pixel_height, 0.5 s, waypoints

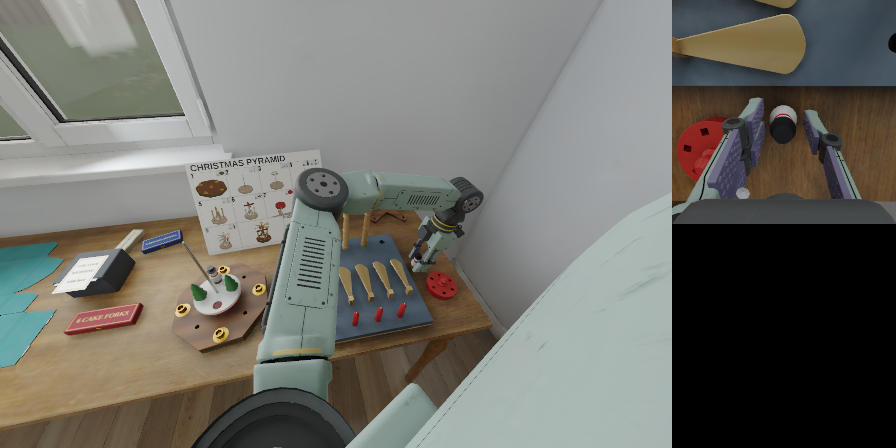R 255 560 434, -20 98 -4, -18 0 98, 41. Base. Head -35 43. Camera 598, 0 68 73, 100 0 0

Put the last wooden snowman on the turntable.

R417259038500500500480
